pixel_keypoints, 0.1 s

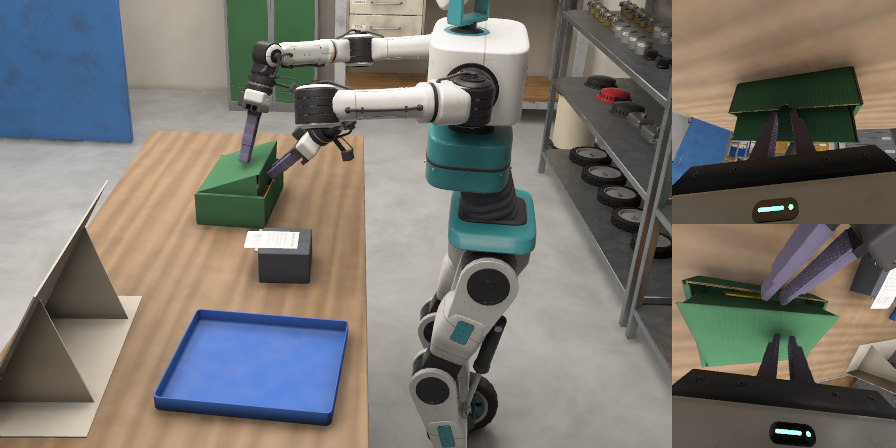R -228 -167 1937, -23 96 14, -6 12 -99, 16. L -152 -137 1959, -65 46 60, -30 58 -76, 24. Base. Camera 868, 2 -89 -45

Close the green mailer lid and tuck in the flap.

R421340504413409506409411502 L475377495441420495447406495 B500500500
